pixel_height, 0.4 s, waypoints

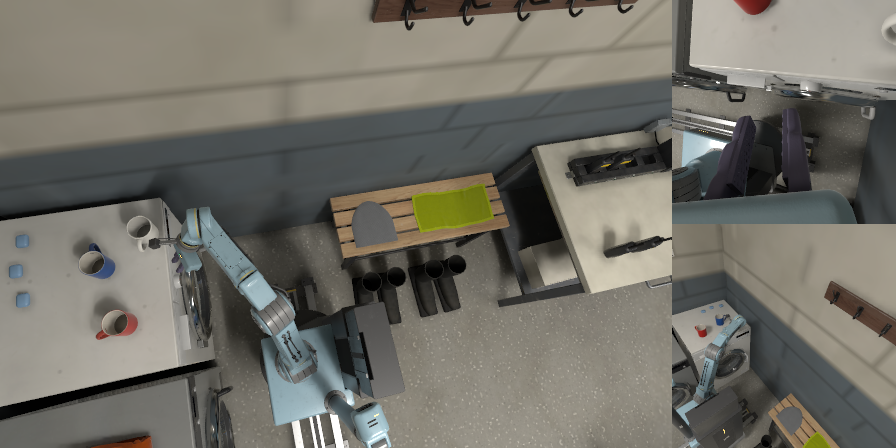R -323 1272 250, -47 77 -42, -50 16 85, 26. Base. Camera 1446, 13 95 29, 99 -14 0

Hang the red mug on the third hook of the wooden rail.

R132287171501490517500
